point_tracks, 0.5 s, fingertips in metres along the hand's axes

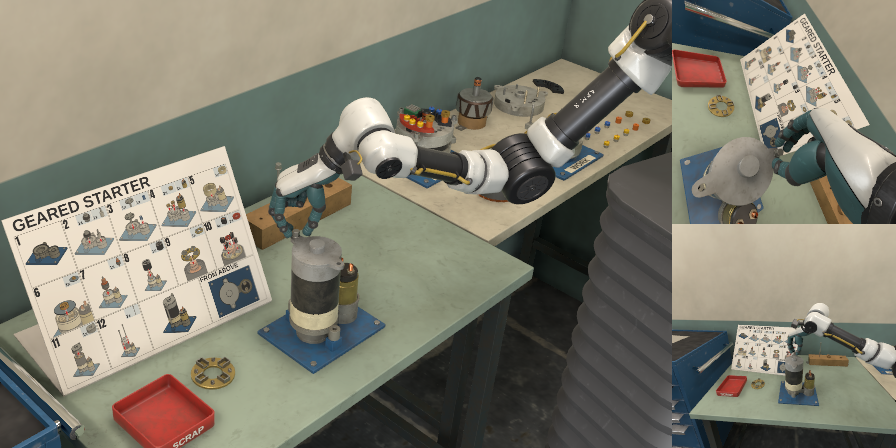R -65 7 1603, -5 84 54, -100 -6 1, 16, tips 15 32 124, 23 62 126, 6 62 125, -10 41 66, -22 40 59. Base. Camera 1107, 5 -83 -56
0: (298.7, 165.9, 1.538)
1: (307.2, 227.9, 1.603)
2: (286.4, 226.5, 1.603)
3 thumb: (0.015, 0.032, 0.124)
4 index: (0.023, 0.062, 0.126)
5 middle: (0.006, 0.062, 0.125)
6 ring: (-0.010, 0.041, 0.066)
7 little: (-0.022, 0.040, 0.059)
base: (0.000, 0.000, 0.000)

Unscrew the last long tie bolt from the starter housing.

0: (297.9, 167.0, 1.535)
1: (300.8, 233.4, 1.589)
2: (291.9, 222.5, 1.615)
4 index: (0.024, 0.062, 0.125)
7 little: (-0.021, 0.039, 0.060)
